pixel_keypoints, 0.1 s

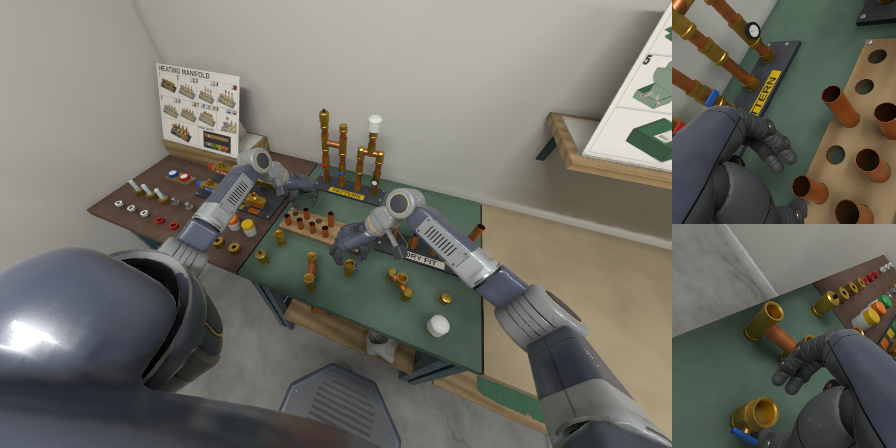R 41 101 640, 0 63 78, -100 4 -3, 39, tips 15 19 124, 24 73 125, 6 73 125, -10 41 66, -22 39 60. L -107 -66 775, 0 63 77, -86 40 -33, 31, tips 15 -24 124, 24 -70 125, 7 -70 125, -10 -40 66, -22 -39 59. Base. Head 22 51. Camera 1445, 0 -63 -78

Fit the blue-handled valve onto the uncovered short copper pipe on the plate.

R516515506522551505505553505t500499500i500500500r500500500l500500500 L464429500463473502474467498t500500500i500500500m500500500r500500499l500500500 B500500500
